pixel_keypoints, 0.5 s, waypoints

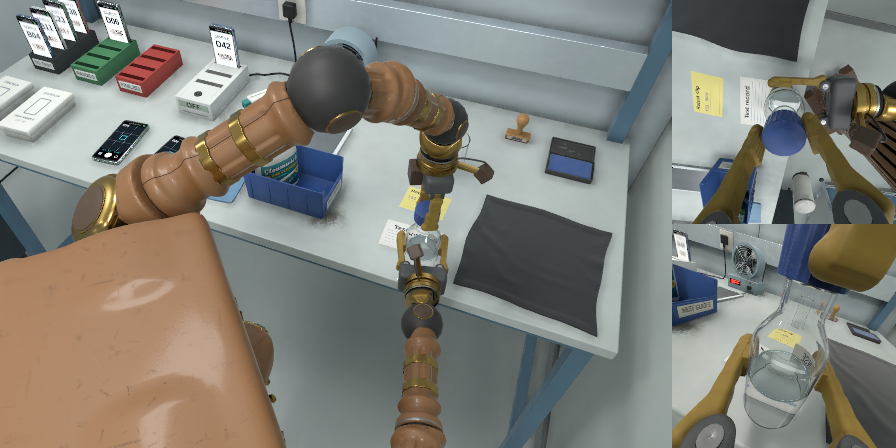R 174 36 1056, 13 -65 75, 99 9 -9, 69. L 172 -23 977, 1 66 75, 5 75 -66, 44. Camera 892, 0 -66 -75

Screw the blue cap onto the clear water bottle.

R584590500565522499605528500 L597423518585507521592477512
